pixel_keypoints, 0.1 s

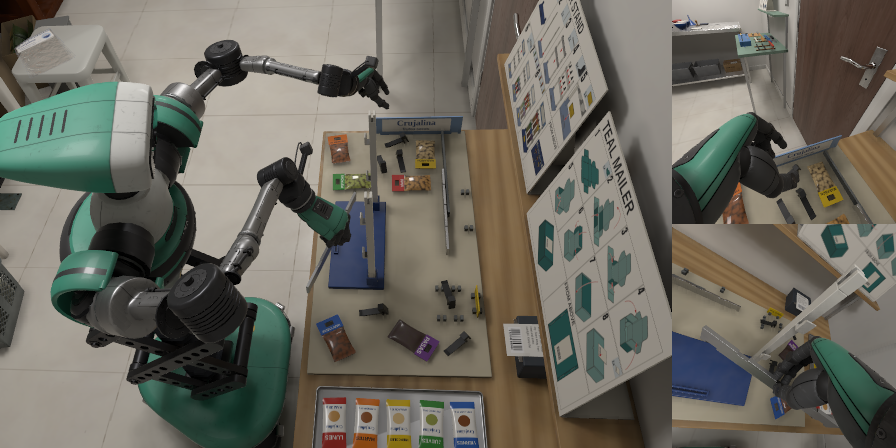R -6 28 1265, 2 55 83, 94 27 -21, 1, tips 16 38 125, 24 54 125, 7 53 126, -10 43 56, -22 42 51. L 129 -331 1500, 64 48 61, -7 82 -57, 22, tips 15 -21 124, 15 -73 126, 6 -43 74, -10 -40 66, -21 -39 60. Base. Camera 2079, -7 -57 -82

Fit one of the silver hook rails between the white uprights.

R498443528499490525505491526t502518493i498492497m499490495r500499500l500500500 L520267500548321499548301502t500500500i500501500m500500500r500500499l500500499 B500500500
